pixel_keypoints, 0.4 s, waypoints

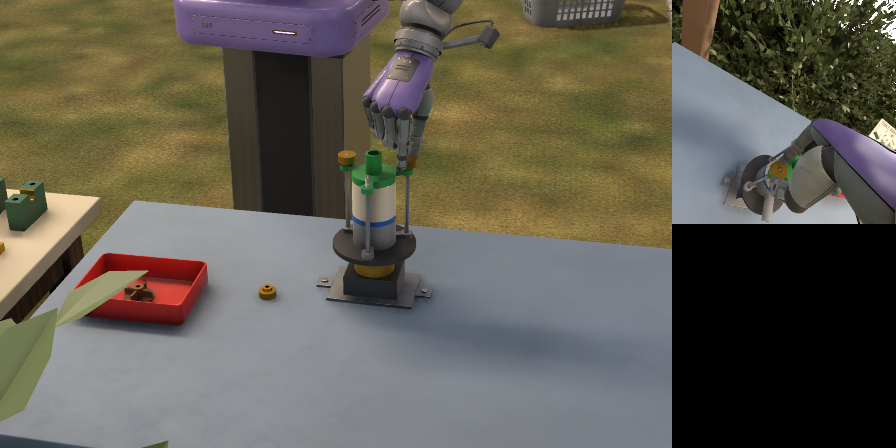R 95 -90 1360, 3 88 48, -51 42 -75, 2, tips 14 31 121, 16 63 122, 7 32 71, -8 29 65, -17 31 57. Base. Camera 1561, -2 -88 -47

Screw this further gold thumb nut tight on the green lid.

R571272500576394500563403499t499500500i500501500m500500501r500500501l500500500 B500500500
